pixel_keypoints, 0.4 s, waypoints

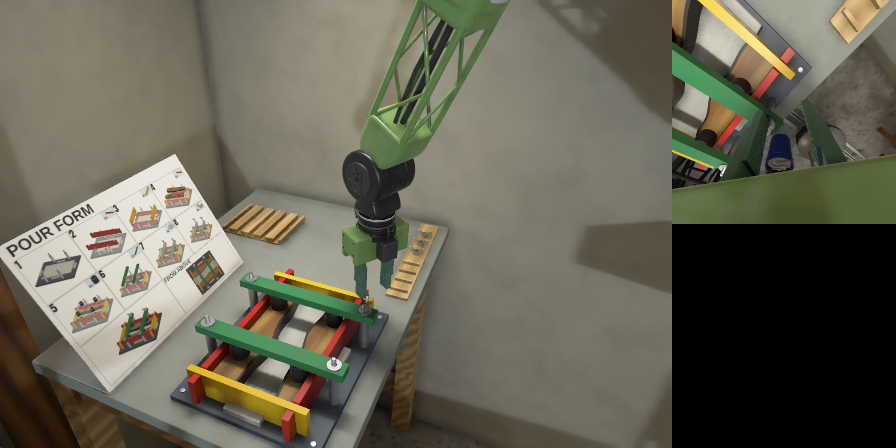R 69 123 861, 1 86 51, 86 -27 44, 44. Base. Camera 663, 0 -86 -51

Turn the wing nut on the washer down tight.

R553526477540618474560596484 B500500500
